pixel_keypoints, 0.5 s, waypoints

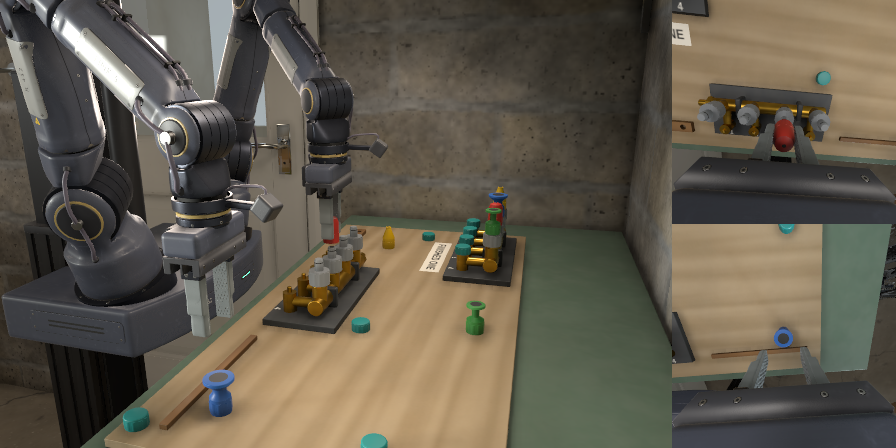R -150 113 719, 3 96 27, -32 27 -91, 46. L -9 9 1032, 3 96 28, -32 27 -91, 27. Base. Camera 447, -3 -96 -27

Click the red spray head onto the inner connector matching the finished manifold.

R369495500 L493415502493518514496513490 B500500500
